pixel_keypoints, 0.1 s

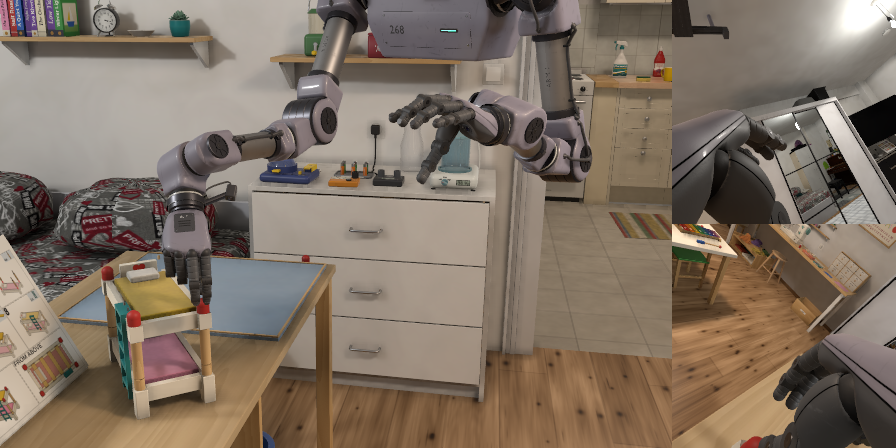R -226 115 1245, 3 97 25, 19 24 -95, 35, tips 15 20 125, 22 69 125, 5 70 126, -11 40 66, -27 37 59. L 113 -112 1088, -71 65 -28, 34 66 66, 96, tips 15 12 123, 26 -105 124, 5 -106 125, -16 -106 122, -40 -102 103. Base. Camera 679, 0 -96 -28

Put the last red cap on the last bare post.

R360497500365593498366607502t500503499i500500500m500500500r500501500l500500500 L628312500585427500564341500 B500500500
